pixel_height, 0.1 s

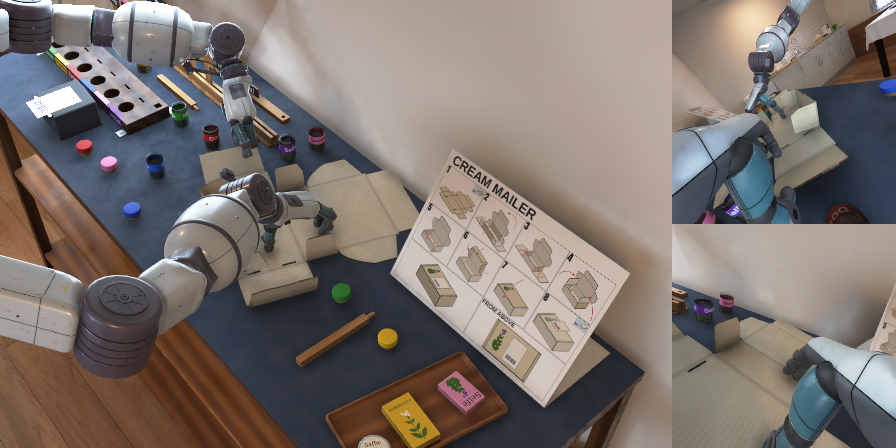R -95 1301 1258, -5 98 17, 88 -3 47, 102, tips 20 -5 152, 30 118 155, 5 117 153. L -223 1278 1506, 9 97 -23, -33 24 91, 32, tips 24 -21 136, 24 -94 138, 9 -54 93. Base. Camera 1324, 0 71 70, 100 0 0

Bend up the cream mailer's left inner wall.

R293239003502499500498t501502501m501501501 L245153047506500502485t499496499i500500500m500500499 B500500500
